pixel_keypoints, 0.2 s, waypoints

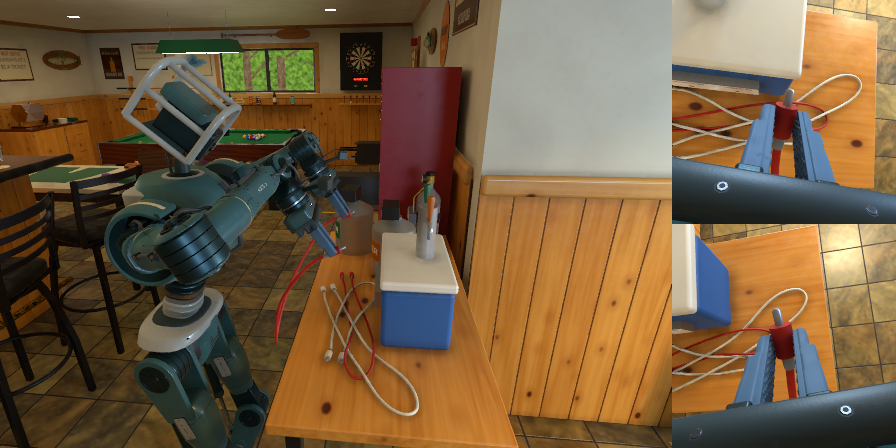R -12 54 912, 57 77 28, -2 36 -93, 17. L 23 -36 1161, 56 81 18, -22 36 -91, 17. Base. Camera 1605, -1 -93 -36

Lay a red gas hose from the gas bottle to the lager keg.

R461472500494531492493538509 L483427500507481507508477494 B498518499
